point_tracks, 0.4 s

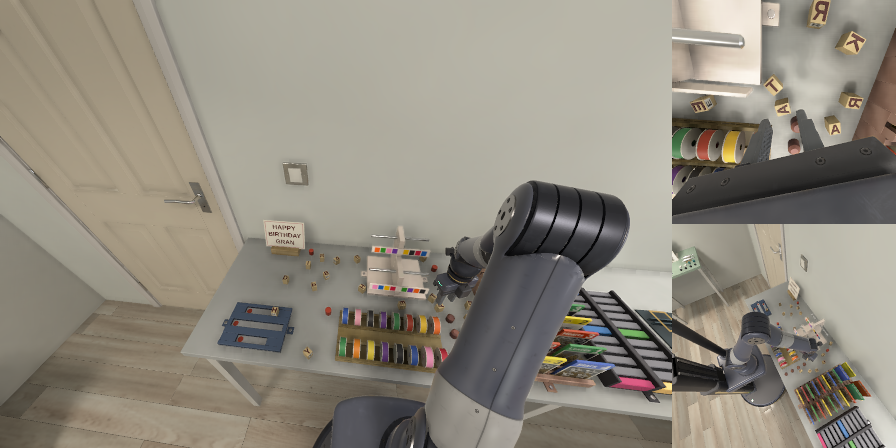R 355 244 728, 0 76 65, 97 -17 20, 35. Base. Camera 730, 0 -76 -65
0: (457.3, 275.5, 0.651)
1: (437.0, 300.1, 0.723)
2: (451.5, 296.1, 0.734)
base: (0.000, 0.000, 0.000)

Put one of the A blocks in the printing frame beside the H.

0: (453.3, 282.2, 0.672)
1: (433.9, 305.4, 0.745)
2: (448.3, 301.6, 0.755)
